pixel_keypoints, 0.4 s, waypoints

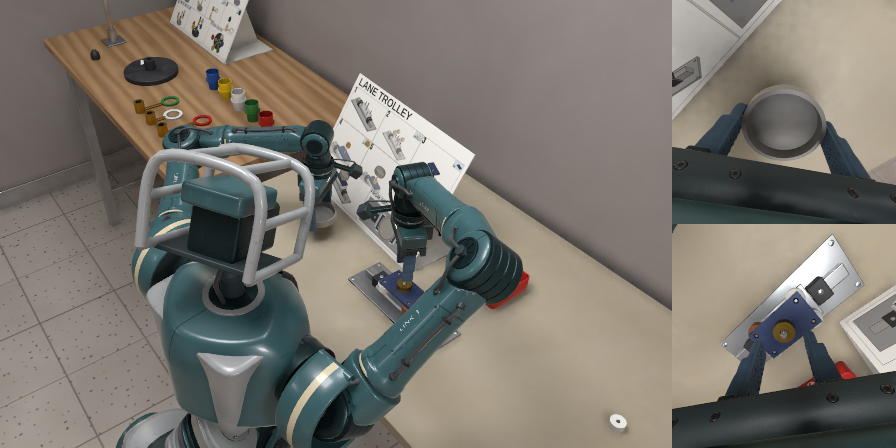R 137 84 1314, 0 77 63, -12 -63 77, 44. L -39 -23 1537, 0 76 65, -37 60 -71, 81. Base. Camera 1029, 0 -76 -65

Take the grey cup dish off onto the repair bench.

R572491499571578499564545499 L482441517473524514491481519 B500500500
